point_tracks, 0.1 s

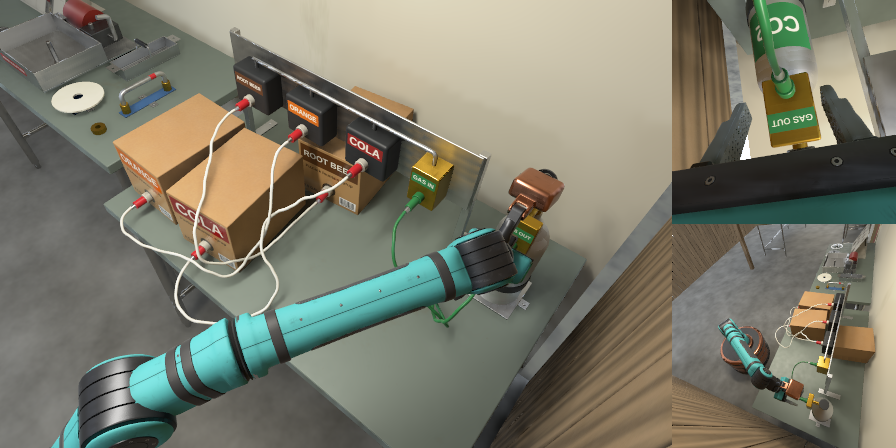R 321 52 910, 47 -2 88, -77 -50 40, 69. Base. Camera 1800, 1 -63 -78
0: (492.4, 255.1, 0.804)
1: (525.2, 262.9, 0.893)
2: (482.5, 238.4, 0.928)
base: (0.000, 0.000, 0.000)

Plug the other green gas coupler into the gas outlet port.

0: (487.9, 255.5, 0.755)
1: (523.1, 263.7, 0.843)
2: (478.1, 237.8, 0.879)
